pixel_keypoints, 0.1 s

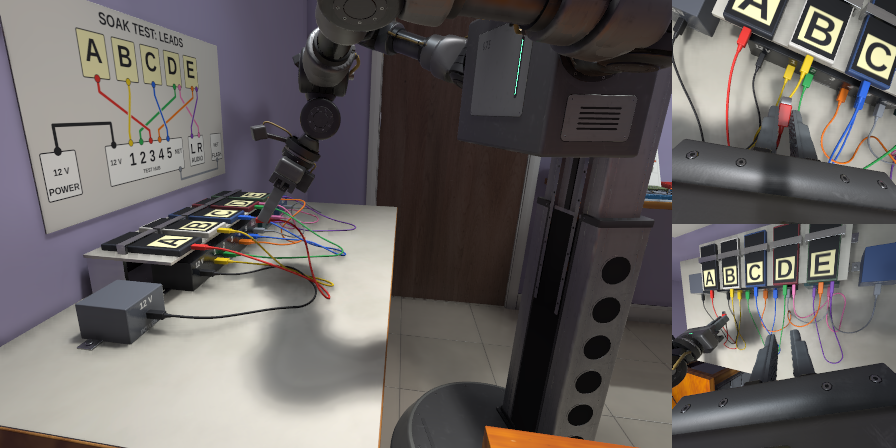R -71 -272 965, -38 92 -6, -8 3 100, 17. L -136 -19 736, -51 82 24, 0 -28 96, 15. Base. Camera 321, 2 -96 -29

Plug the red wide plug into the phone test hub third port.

R489276500 L453409568426480562424484582 B500500500
